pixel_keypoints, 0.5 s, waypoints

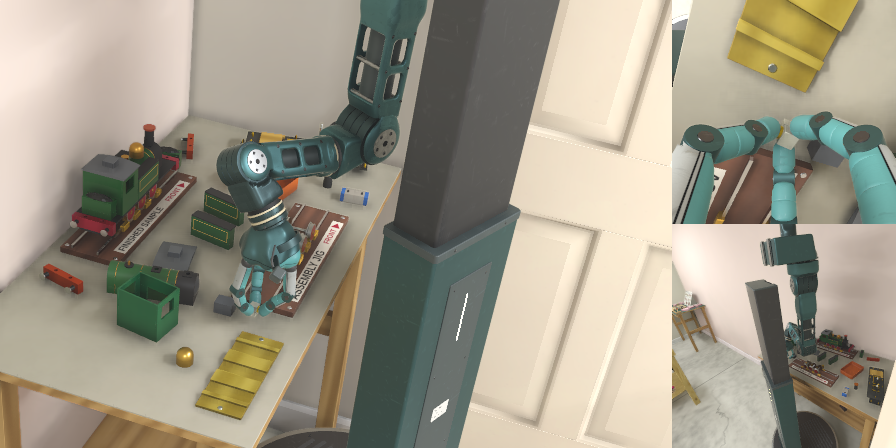R -129 132 1620, -23 85 47, -91 -35 20, 11, tips 0 -13 151, 13 7 152, -13 7 152. Base. Camera 1013, 12 -84 -52

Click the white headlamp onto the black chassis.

R435437563395510559386501551t500510495i485492491m515492491
